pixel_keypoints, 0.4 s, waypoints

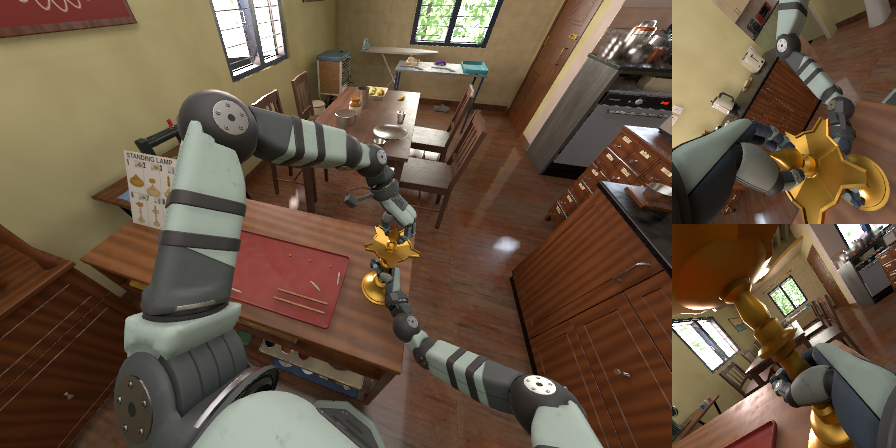R 118 122 705, -73 -47 48, 68 -55 49, 0, tips 12 40 102, 17 43 106, 4 37 103, -10 38 102. L 148 31 567, 0 69 73, -84 -39 37, 21, tips 12 -21 104, 20 -55 105, 4 -54 106, -9 -36 47. Base. Head 33 46. Camera 1548, 0 -69 -72

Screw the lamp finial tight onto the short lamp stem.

R570591501534559500538553500t502513493i499485493m500498499r500500500 L567463501555512503558523498t501486497i498509497m501510496r500500500 B500500500
